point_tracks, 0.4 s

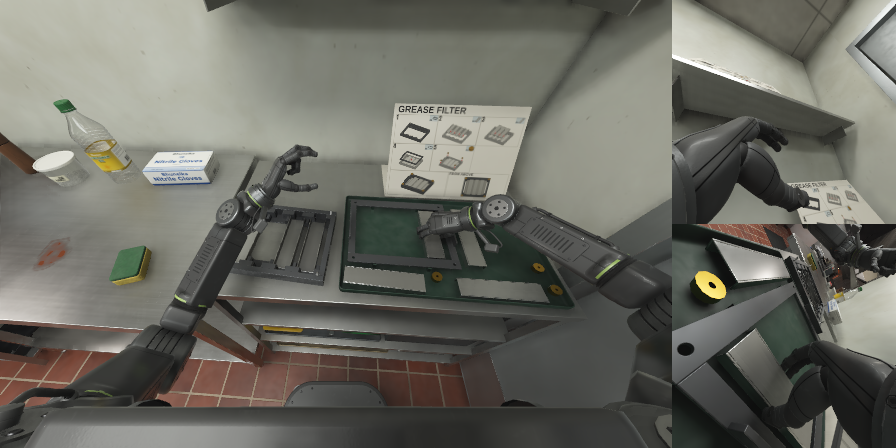R 289 35 679, 3 33 94, -100 -7 5, 45, tips 13 10 105, 20 67 105, 6 67 105, -8 34 51, -18 33 46. L -53 -122 510, 94 -15 31, 0 90 44, 60, tips 12 -3 105, 20 -76 105, 5 -75 106, -8 -34 55, -18 -33 50. Base. Head 0 50. Camera 571, 0 -64 -77
0: (448.2, 221.1, 0.566)
1: (441.3, 235.3, 0.677)
2: (419.6, 233.8, 0.680)
3: (0.013, 0.010, 0.105)
4: (0.020, 0.067, 0.105)
5: (0.006, 0.067, 0.105)
6: (-0.008, 0.034, 0.051)
7: (-0.018, 0.033, 0.046)
10: (256.5, 173.6, 0.474)
11: (312.4, 186.5, 0.528)
12: (310.9, 151.1, 0.493)
13: (0.012, -0.003, 0.105)
14: (0.020, -0.076, 0.105)
15: (0.005, -0.075, 0.106)
16: (-0.008, -0.034, 0.055)
17: (-0.018, -0.033, 0.050)
base: (0.000, 0.000, 0.000)
head: (0.000, 0.880)

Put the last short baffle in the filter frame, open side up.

0: (455.8, 206.7, 0.524)
1: (442.9, 224.4, 0.636)
2: (425.4, 222.8, 0.638)
3: (0.015, 0.034, 0.100)
4: (0.019, 0.055, 0.103)
5: (0.005, 0.055, 0.102)
6: (-0.008, 0.034, 0.049)
7: (-0.018, 0.034, 0.044)
10: (256.5, 173.6, 0.473)
11: (312.4, 186.5, 0.528)
12: (310.8, 151.1, 0.493)
15: (0.005, -0.076, 0.106)
16: (-0.009, -0.034, 0.055)
17: (-0.018, -0.033, 0.049)
